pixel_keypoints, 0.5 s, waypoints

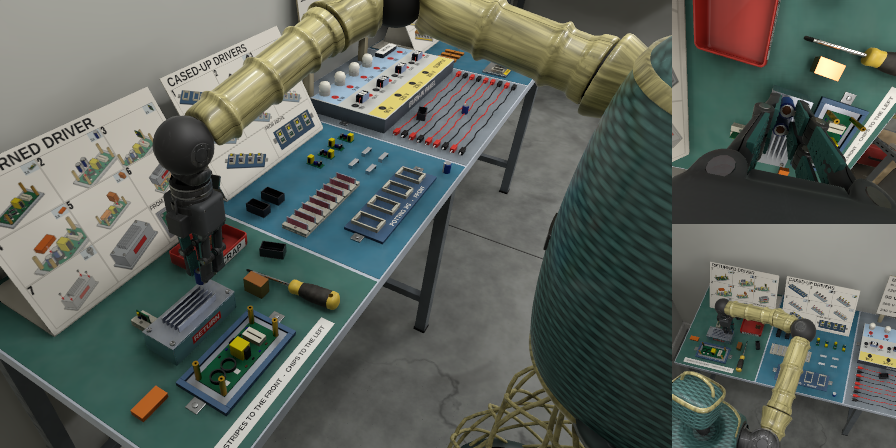R -227 68 906, -2 79 61, 87 32 -38, 19. Base. Camera 726, 3 -78 -62

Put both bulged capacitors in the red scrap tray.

R353424603357499594370507598 B500500500
